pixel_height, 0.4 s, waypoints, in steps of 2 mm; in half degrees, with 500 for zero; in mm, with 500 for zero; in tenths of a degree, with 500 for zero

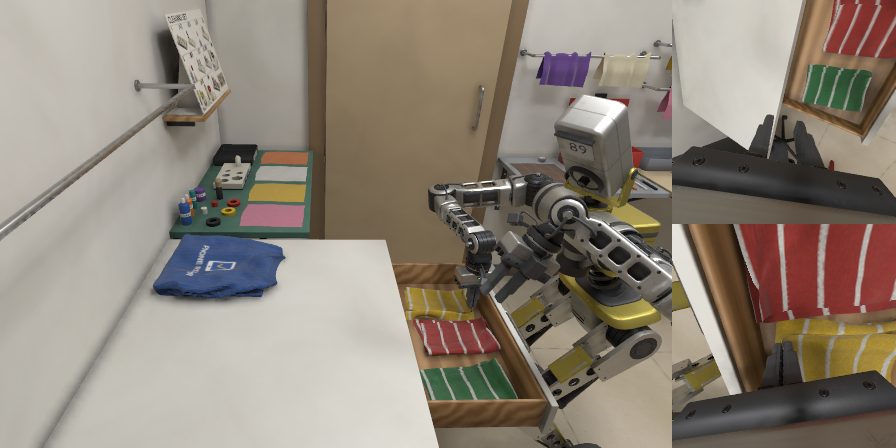R 418 809 1014, 4 100 0, -99 3 -14, 2. L 330 533 702, -50 87 -2, 87 50 3, 29. Base. Camera 1526, 1 48 88, 100 -2 0

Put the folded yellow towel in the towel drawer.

R471303357500500500498 L493291496500501500500 B500500500
